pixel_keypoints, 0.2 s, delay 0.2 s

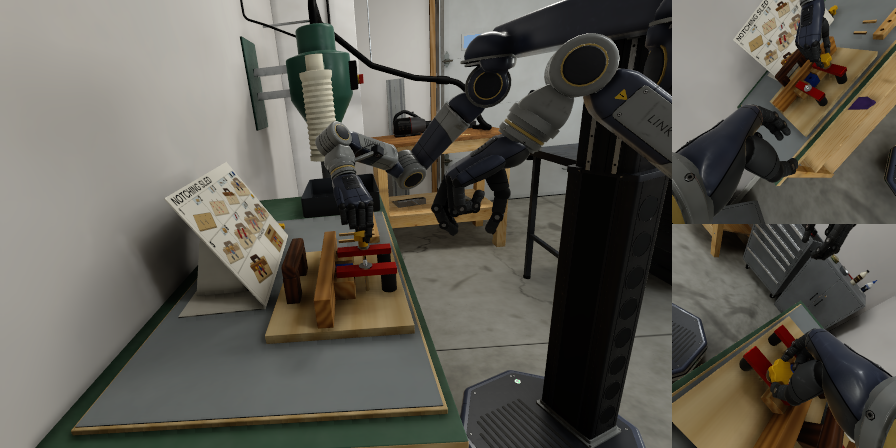R 62 22 805, 11 94 33, 28 29 -91, 22, tips 14 21 124, 15 72 126, 7 43 74, -10 40 66, -21 39 59. L 209 1 536, 10 94 33, 94 2 -35, 38, tips 15 -20 124, 24 -73 125, 7 -73 125, -10 -40 66, -21 -39 60. Base. Camera 417, -11 -94 -33

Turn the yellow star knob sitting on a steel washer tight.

R520437500528509489523516511t502519496i503479494m500500495r500500495l501501497 L636382499656501498612499501t500500500i500500500r500500500l501500499 B500500500
